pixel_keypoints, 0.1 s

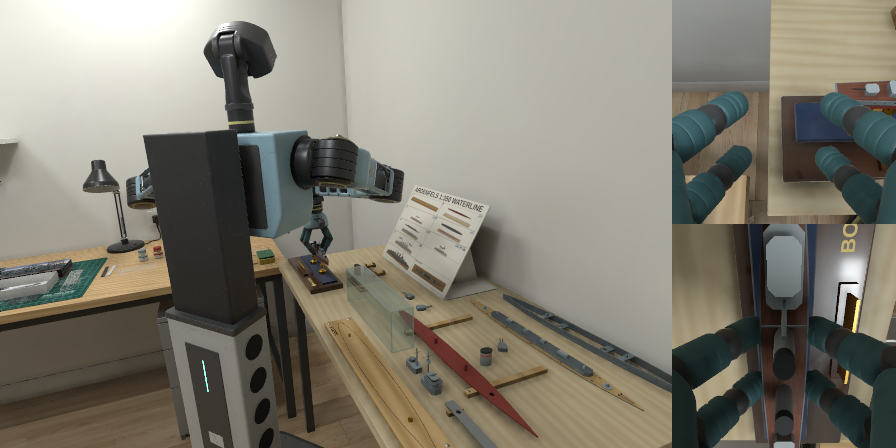R -65 88 1355, 6 96 26, -94 14 -31, 18, tips 19 -17 130, 19 18 130, -19 17 130, -19 -18 130. L -183 3 1487, 77 51 38, 31 23 -92, 39, tips 19 28 131, 19 -28 131, -19 -28 131, -19 28 131. Base. Camera 537, -6 -96 -27

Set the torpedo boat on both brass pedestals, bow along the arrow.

R478487506484536504477537508t500511496i500483493m500482493r500517493 L425475500i500500500m500500500r500500500
